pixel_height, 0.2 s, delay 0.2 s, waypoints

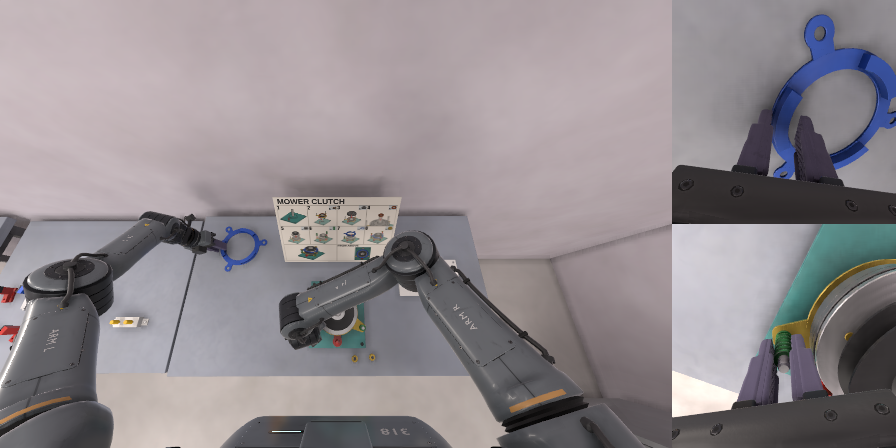R -80 824 -28, 0 100 0, 79 0 61, 17. L -471 874 268, 29 96 4, 94 -29 16, 25. Base. Head 0 67. Camera 901, 0 92 39, 100 0 0

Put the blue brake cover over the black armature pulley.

R311327077501500500483 L221247017501500500500 B500500500
